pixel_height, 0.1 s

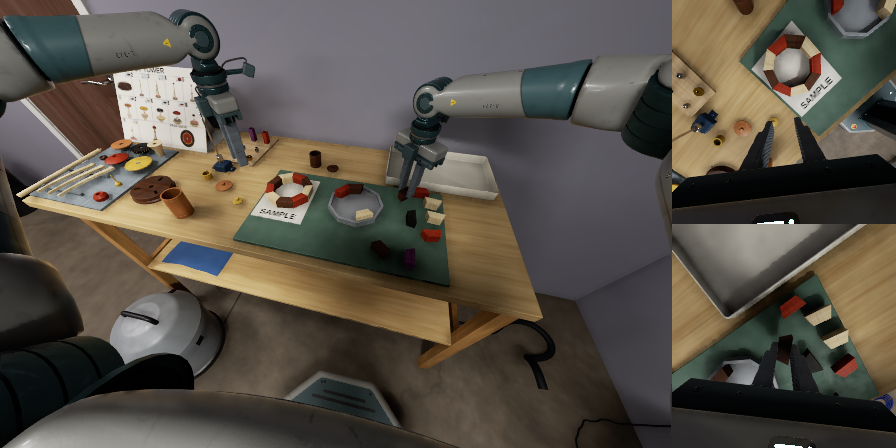R 214 446 525, 0 100 0, 56 0 -83, 23. L -266 344 543, 0 100 -1, 61 -1 -79, 39. Camera 518, 0 75 66, 100 0 0

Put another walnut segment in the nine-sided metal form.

R391189089500476500477 L238156174500500500500
